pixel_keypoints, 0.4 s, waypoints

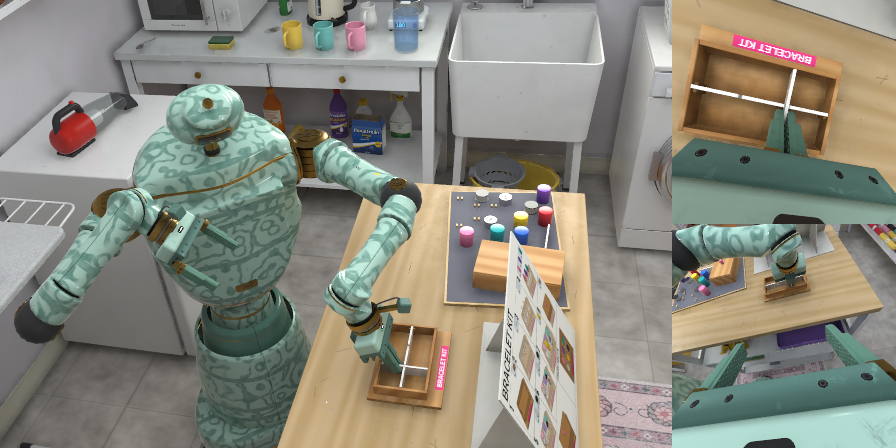R -232 81 1428, 82 53 22, -21 63 -74, 110. L 122 291 1448, 48 75 45, -22 60 -77, 3. Base. Camera 2013, -8 -79 -61

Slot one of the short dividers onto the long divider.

R334512500396527500375591500 L531649501557718498559699504 B500500500
